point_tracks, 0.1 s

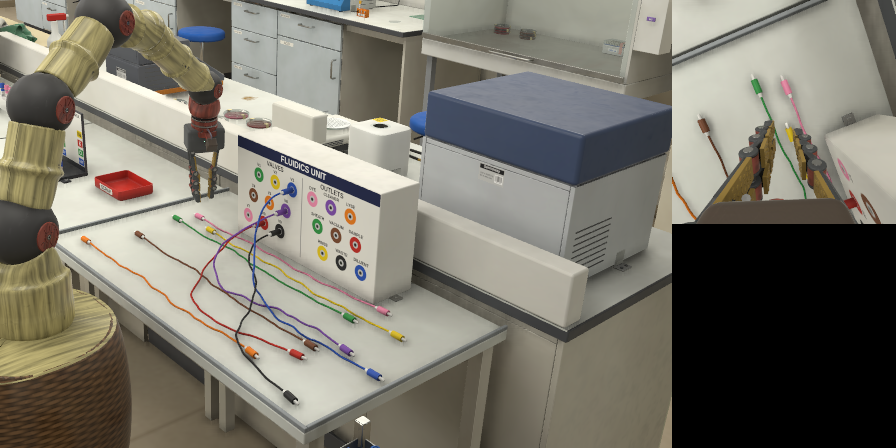R -334 -84 2130, -9 86 50, 92 -12 37, 24. Base. Camera 889, 4 -92 -39
0: (203.1, 146.7, 2.070)
1: (193.9, 190.8, 2.122)
2: (211.1, 188.9, 2.138)
base: (0.000, 0.000, 0.000)

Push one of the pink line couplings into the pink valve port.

0: (201.3, 153.3, 2.111)
1: (185.4, 198.4, 2.148)
2: (212.5, 192.5, 2.193)
